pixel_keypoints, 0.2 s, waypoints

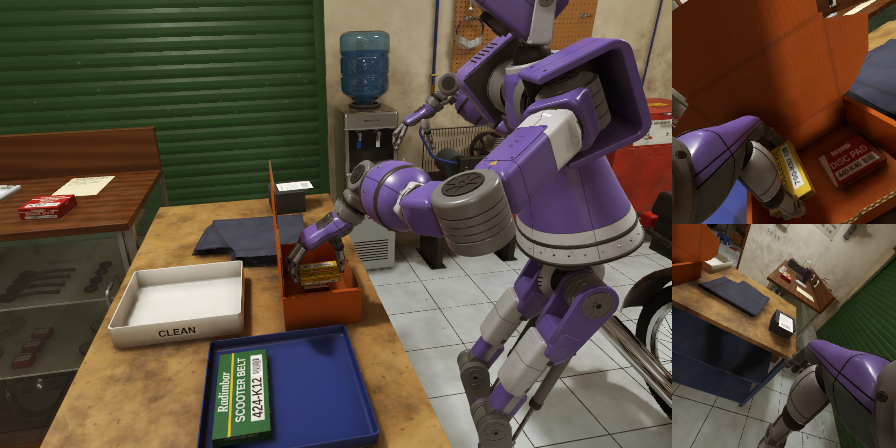R 259 -256 1513, 3 92 40, -100 1 5, 96, tips 15 -12 123, 21 106 124, 4 106 125, -13 107 122. L -36 96 965, 1 88 47, 99 -9 14, 80, tips 15 -1 125, 21 -96 126, 4 -96 125, -12 -96 122. Camera 1402, -3 -92 -40

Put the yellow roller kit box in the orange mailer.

R578329500 L481510511502579510463586512t500486500i500508501m500502501r500502500
